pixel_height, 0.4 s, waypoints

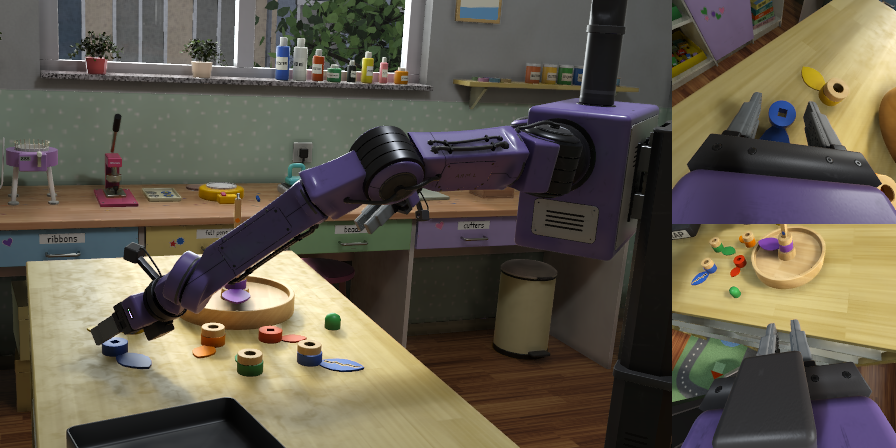R 87 402 1723, -62 58 -53, -65 0 76, 20. L -330 501 1293, -67 57 48, 58 0 81, 60. Camera 543, 1 23 97, 100 -6 0

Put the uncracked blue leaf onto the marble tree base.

R365223141 L114338023
